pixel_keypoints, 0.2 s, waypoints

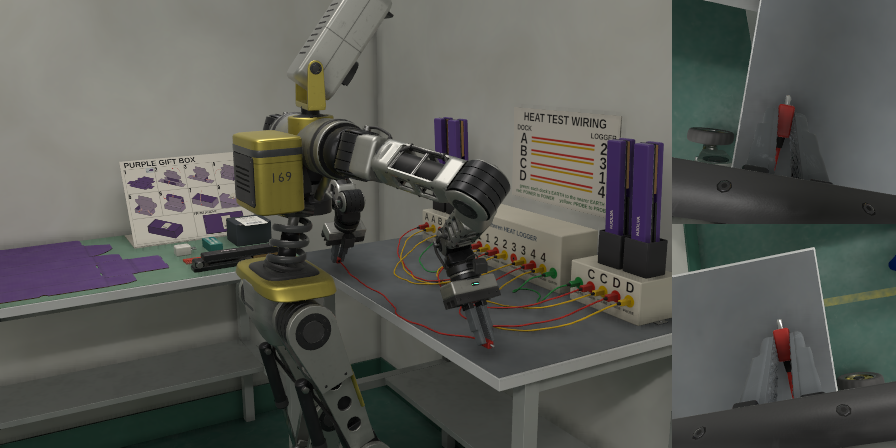R 299 228 1445, 26 94 -23, -88 13 -46, 13. L 5 94 2043, -17 74 65, 92 -12 37, 13. Base. Camera 1401, -3 -97 -23

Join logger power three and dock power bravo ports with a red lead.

R628559522652638524645641527 L514487504513533504507534507 B500500500
